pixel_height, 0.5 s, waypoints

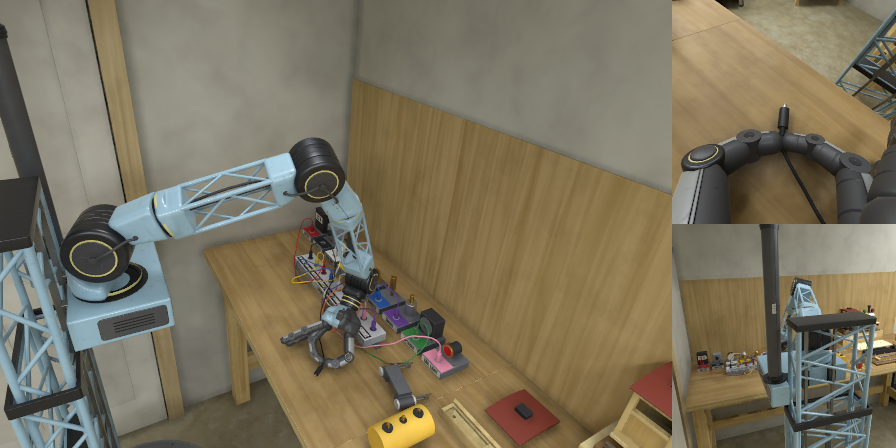R 6 963 938, -40 64 -66, -90 -15 40, 0, tips 0 -14 158, 30 125 157, 0 7 160, -30 124 157. Base. Camera 973, 2 47 88, 100 -5 0

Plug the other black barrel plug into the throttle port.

R321363007500500501501t500504499i500496504m500494497r500495504 B500500500
